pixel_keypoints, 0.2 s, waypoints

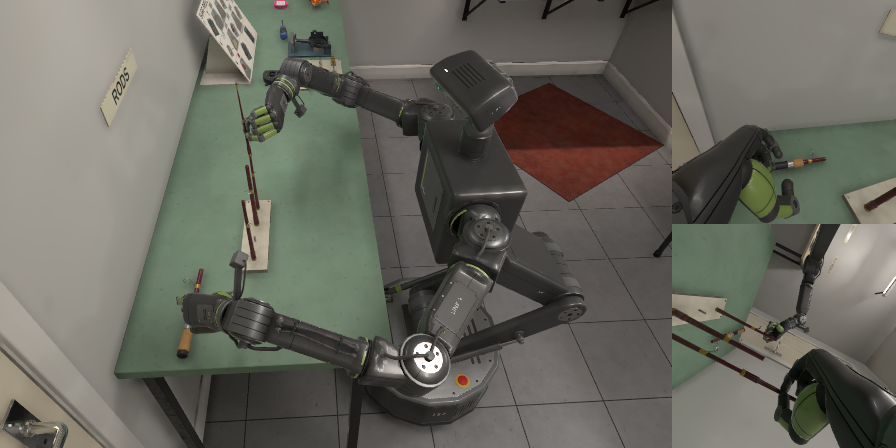R -222 -214 1117, -87 48 -11, 44 67 -60, 0, tips 17 38 106, 19 52 108, 6 45 63, -10 43 56, -22 42 51. L -257 148 965, -7 -2 100, 100 -6 6, 19, tips 17 -23 107, 17 -70 107, 6 -43 74, -10 -40 66, -21 -39 60. Base. Camera 1741, 1 -68 -73

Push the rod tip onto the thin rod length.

R451338508405368511409378507t505524482i505478481m500500500r500500500l501499500 L362623501385605500366607500t500500500i500500500m500500500r500500500l500500500 B500500500
